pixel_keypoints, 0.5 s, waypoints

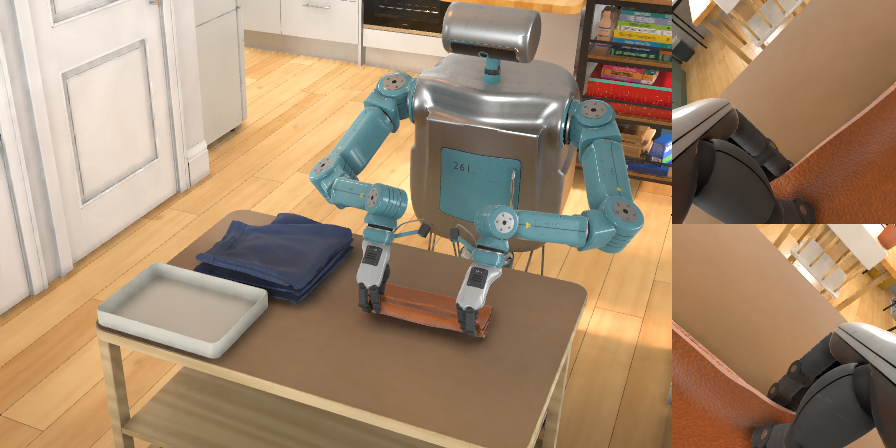R 80 173 1785, 4 84 54, -42 50 -75, 7, tips 15 24 125, 22 46 124, 5 46 125. L 264 210 1717, 4 84 54, 42 -50 76, 7, tips 15 -25 125, 20 -46 124, 4 -47 125. Base. Camera 1829, 0 -88 -47

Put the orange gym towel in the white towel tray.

R530423470532501466528507468t501516497i498493497m500496498 L629451467626531462622538464t501483496i500508496m501504497 B500500500
